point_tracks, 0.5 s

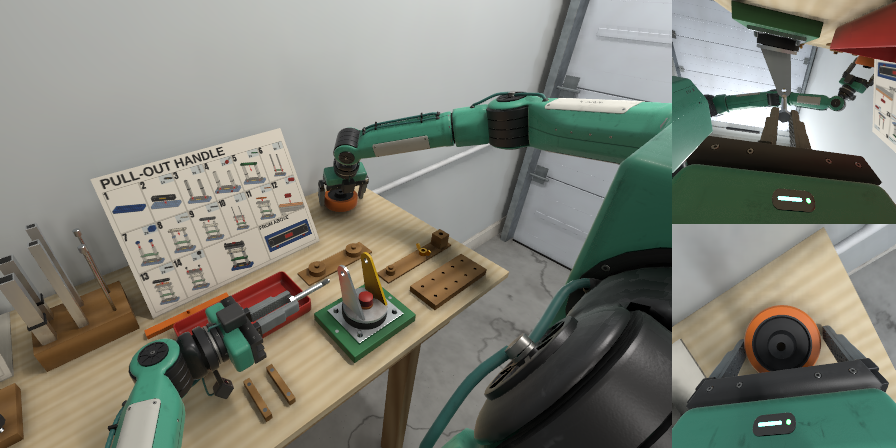R 16 -77 1099, -8 56 82, 96 -19 22, 110. L -82 135 630, 79 -37 48, -61 -45 66, 16. Base. Camera 598, -2 -82 -58
0: (344.5, 169.4, 1.000)
1: (319.2, 200.8, 1.085)
2: (361.0, 193.2, 1.113)
10: (219.9, 339.2, 0.572)
11: (281.2, 296.1, 0.641)
12: (292.2, 308.7, 0.618)
base: (0.000, 0.000, 0.000)

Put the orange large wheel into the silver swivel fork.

0: (344.4, 167.8, 0.997)
1: (322.6, 198.7, 1.084)
2: (357.7, 192.4, 1.108)
10: (219.9, 339.2, 0.572)
11: (283.5, 298.8, 0.636)
12: (289.7, 305.7, 0.623)
